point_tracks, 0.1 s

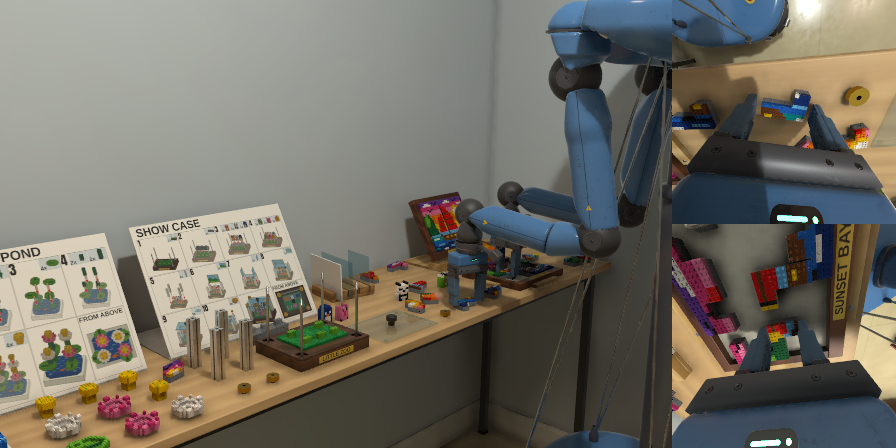R 496 135 2093, 1 98 21, 69 15 -71, 39. L 337 191 1867, 0 98 21, -88 10 -47, 73. Base. Camera 603, 0 -98 -21
0: (508.1, 229.1, 2.068)
1: (497.6, 267.6, 2.114)
2: (515.0, 271.5, 2.072)
10: (467.3, 251.9, 1.841)
11: (451.0, 299.6, 1.845)
12: (479.5, 294.4, 1.888)
base: (0.000, 0.000, 0.000)

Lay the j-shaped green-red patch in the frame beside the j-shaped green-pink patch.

0: (508.0, 229.6, 2.068)
1: (495.5, 267.6, 2.119)
2: (517.1, 272.4, 2.068)
10: (467.3, 251.9, 1.841)
11: (454.4, 299.0, 1.850)
12: (476.2, 295.0, 1.883)
